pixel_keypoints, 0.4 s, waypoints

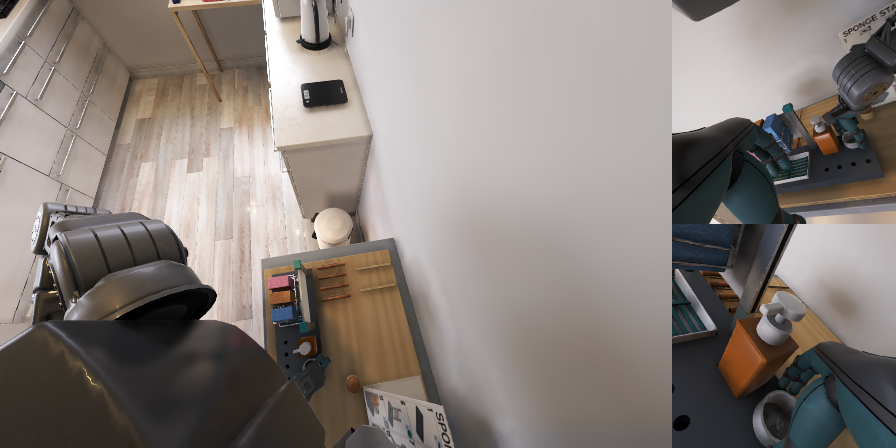R -79 459 711, -3 38 92, 81 -53 24, 69, tips 15 5 124, 24 89 126, 6 88 126, -10 40 65. L -343 370 543, 20 33 92, -82 57 -3, 52, tips 15 -13 125, 23 -81 126, 7 -80 125, -10 -40 66. Base. Camera 888, 0 -39 -92

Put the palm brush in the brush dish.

R472738437467730455488703447t500503500i500497500m500497500r500500500 L310753500345740500372712500m500501500r500500500 B500500500
